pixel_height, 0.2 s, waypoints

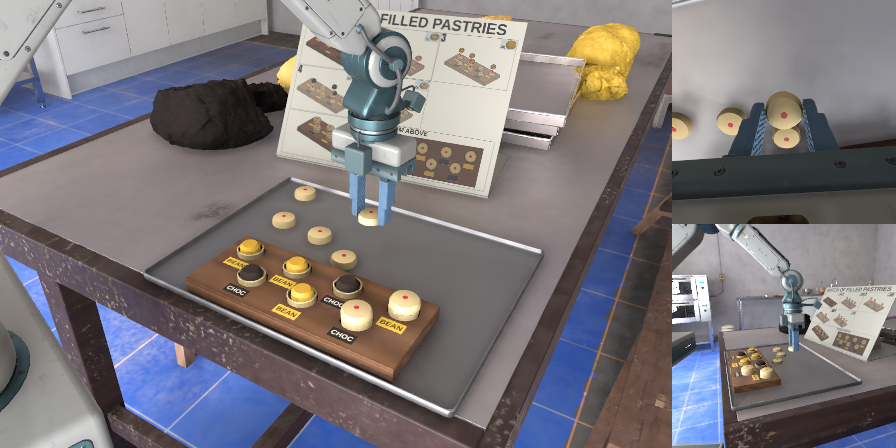R 50 415 719, 0 100 0, 78 0 -62, 36. Base. Camera 477, 0 52 85, 100 0 0

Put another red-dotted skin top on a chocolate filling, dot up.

R362223072500500500499 B500500500
